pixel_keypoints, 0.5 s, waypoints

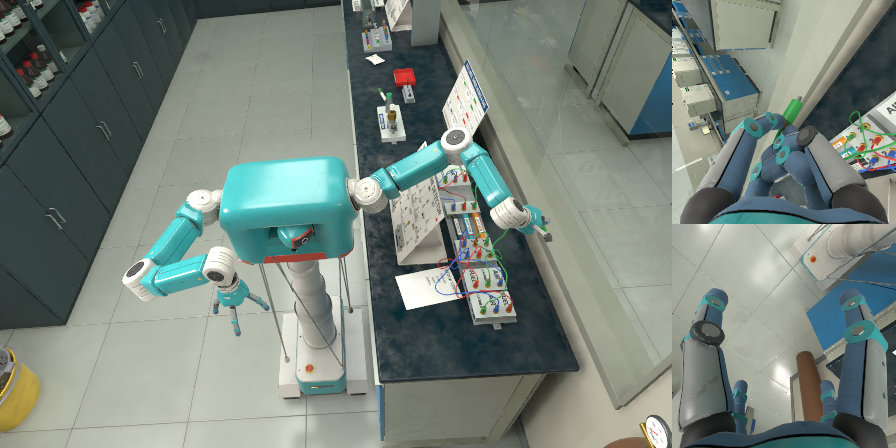R -270 242 1229, 9 66 74, 100 -8 -5, 126, tips 0 -73 123, 72 0 123, 0 72 123, -72 0 123. L 622 -3 1322, 73 12 67, -2 99 -16, 0, tips 0 -18 96, 8 0 124, 0 16 67, -7 0 124. Base. Camera 2226, -8 -66 -74

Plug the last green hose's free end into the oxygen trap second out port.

R394590500t500500500 L687495562685497583682489581t500494490i490500495m500501510r511500494
